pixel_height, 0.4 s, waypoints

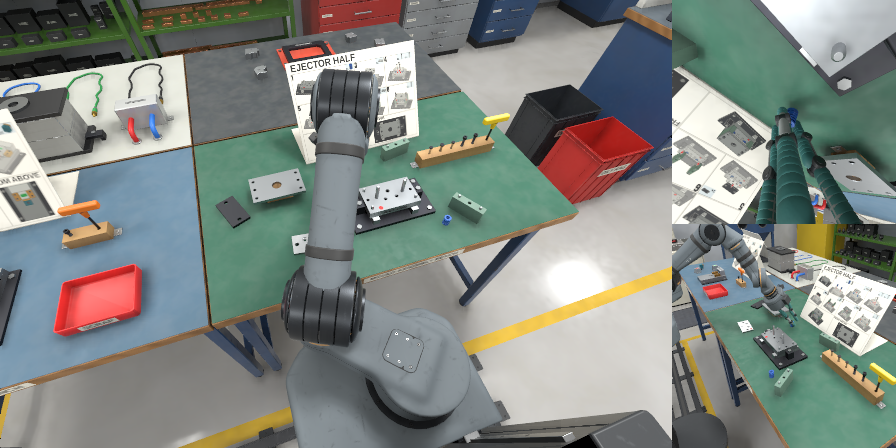R 3 709 697, -10 85 52, 17 53 -83, 23. Base. Camera 748, 0 82 57, 100 0 0

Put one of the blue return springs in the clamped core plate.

R351163111500509499491
